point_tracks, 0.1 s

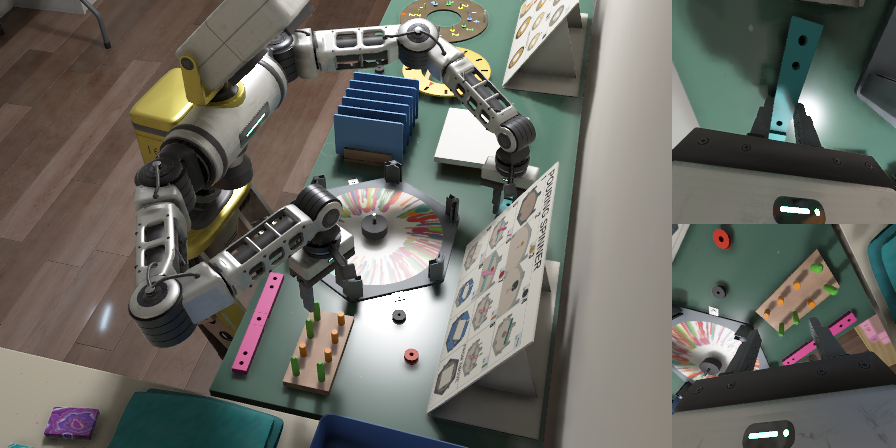R -19 121 1408, 4 71 71, -72 51 -47, 68. L 368 -31 1719, 5 71 70, -91 -26 33, 28. Base. Camera 1227, -5 -71 -70
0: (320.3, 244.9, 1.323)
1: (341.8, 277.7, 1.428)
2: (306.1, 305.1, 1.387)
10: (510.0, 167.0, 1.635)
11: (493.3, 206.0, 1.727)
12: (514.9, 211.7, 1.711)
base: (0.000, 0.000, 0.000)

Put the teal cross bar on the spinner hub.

0: (320.3, 244.7, 1.323)
1: (341.8, 277.5, 1.428)
2: (306.1, 305.0, 1.387)
10: (514.6, 168.0, 1.630)
11: (500.4, 207.0, 1.722)
12: (517.1, 212.4, 1.708)
